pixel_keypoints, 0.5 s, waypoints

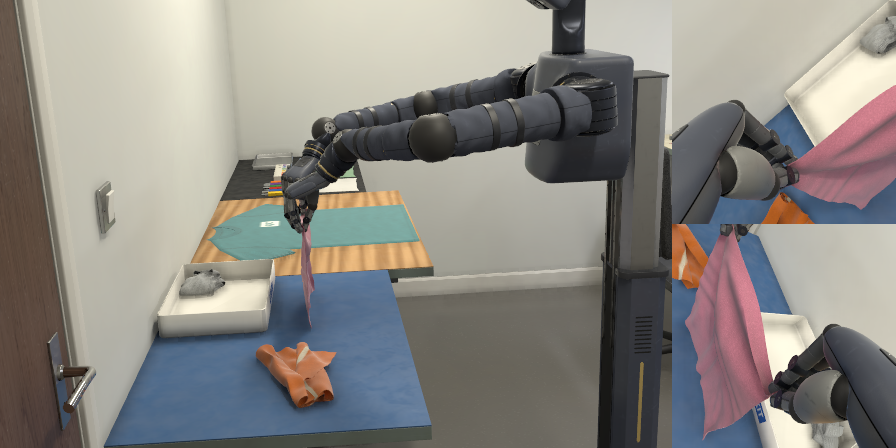R -87 -39 2106, -1 98 19, -65 14 -74, 0, tips 13 40 125, 20 50 125, 4 48 126, -13 47 122, -28 48 109. L -81 4 1882, -3 96 27, 100 5 -7, 0, tips 15 -40 125, 20 -52 126, 4 -48 126, -13 -47 122, -28 -49 110. Base. Camera 748, -6 -96 -26

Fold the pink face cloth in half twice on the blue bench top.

R487437507489504508484506508t504521492i499488495m501495497r500500500l500501500 L490458508493533507484533507t502479492i499513495m500507497r500500500l500499500 B500500500
